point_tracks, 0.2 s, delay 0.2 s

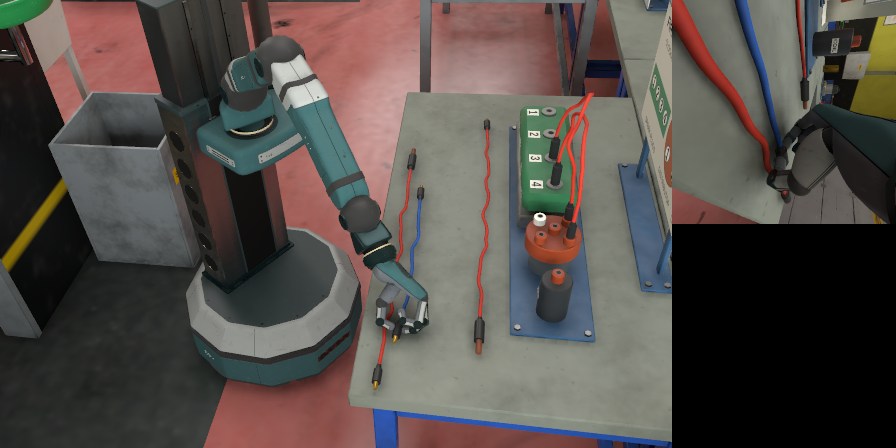R 120 207 1295, -18 98 1, 95 17 -27, 6, tips 17 27 107, 19 54 108, 6 43 74. Base. Camera 1029, -8 -74 -67
0: (410.6, 270.7, 1.294)
1: (392.3, 332.5, 1.299)
2: (406.0, 335.6, 1.292)
3: (0.017, 0.027, 0.107)
4: (0.019, 0.054, 0.108)
5: (0.006, 0.043, 0.074)
base: (0.000, 0.000, 0.000)

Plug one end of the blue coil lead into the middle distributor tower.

0: (410.4, 271.3, 1.295)
1: (393.9, 333.4, 1.299)
2: (404.3, 335.7, 1.293)
3: (0.020, 0.053, 0.093)
4: (0.024, 0.033, 0.092)
5: (0.006, 0.043, 0.069)
